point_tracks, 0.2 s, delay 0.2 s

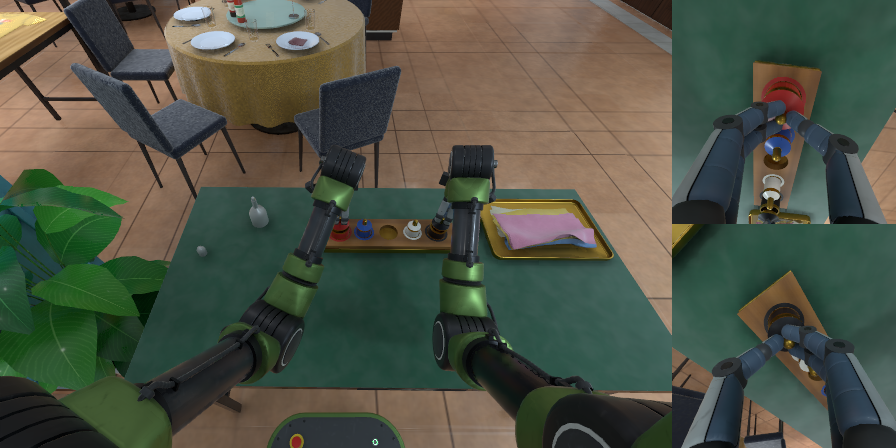R 290 -18 809, -5 66 75, -49 64 -59, 0, tips 0 -8 145, 12 6 146, -12 12 147. L 10 -20 811, -2 65 76, -1 -76 65, 1, tips 0 10 145, 12 -7 146, -12 -8 146. Base. Head 0 52. Camera 727, 0 -61 -79
0: (459.2, 182.4, 0.719)
1: (444.0, 213.9, 0.815)
2: (441.9, 218.6, 0.803)
3: (0.000, -0.008, 0.145)
4: (0.012, 0.006, 0.146)
5: (-0.012, 0.012, 0.147)
10: (339.9, 182.1, 0.720)
11: (338.5, 212.8, 0.818)
12: (338.7, 218.5, 0.805)
13: (0.000, 0.010, 0.145)
14: (0.012, -0.007, 0.146)
15: (-0.012, -0.008, 0.146)
base: (0.000, 0.000, 0.000)
head: (-0.002, 0.907)

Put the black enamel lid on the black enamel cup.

0: (458.0, 184.3, 0.724)
1: (443.0, 215.4, 0.820)
2: (440.9, 220.1, 0.808)
3: (0.000, -0.004, 0.144)
4: (0.012, 0.005, 0.146)
5: (-0.012, 0.007, 0.145)
10: (339.7, 184.1, 0.725)
11: (338.3, 214.4, 0.823)
12: (338.5, 220.0, 0.810)
13: (0.000, 0.003, 0.142)
14: (0.012, -0.003, 0.144)
15: (-0.012, -0.002, 0.144)
